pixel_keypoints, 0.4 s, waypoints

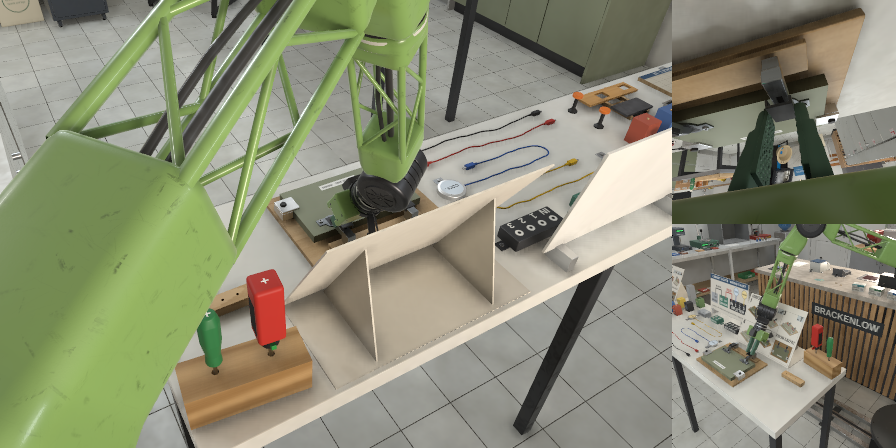R 11 -8 1098, -32 28 91, -86 31 -40, 23. Base. Camera 776, 3 -75 -66

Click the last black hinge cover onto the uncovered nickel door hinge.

R527468505511493503497500507 B500500500
